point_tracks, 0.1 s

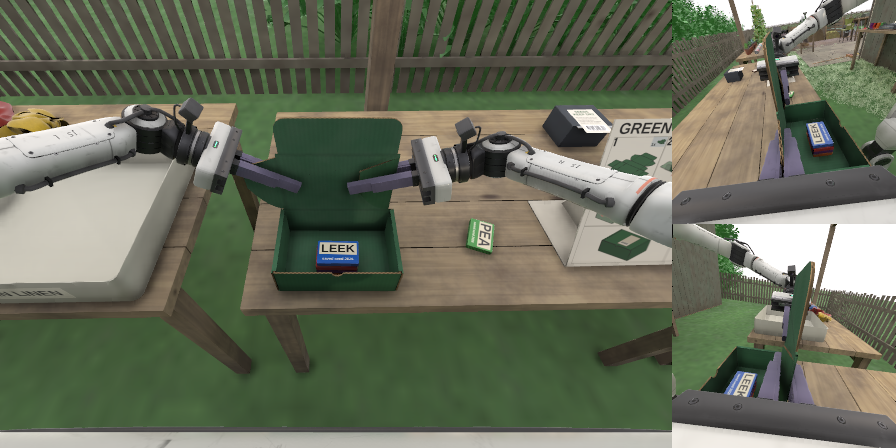R 35 -78 562, -97 16 20, 0 -79 61, 11. L -82 -79 568, 88 29 37, 0 80 -60, 3. Base. Head 0 53. Camera 1361, 0 -61 -79
0: (416.9, 170.5, 0.537)
1: (353.7, 188.5, 0.552)
2: (353.0, 176.9, 0.571)
10: (230.7, 160.0, 0.524)
11: (292.6, 186.6, 0.561)
12: (293.6, 178.4, 0.575)
base: (0.000, 0.000, 0.000)
head: (0.000, 0.919)

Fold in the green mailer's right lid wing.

0: (416.9, 170.5, 0.537)
1: (353.5, 186.2, 0.556)
2: (353.1, 178.7, 0.568)
10: (230.9, 159.0, 0.525)
11: (291.9, 190.3, 0.556)
12: (294.2, 173.7, 0.583)
head: (-0.003, 0.918)
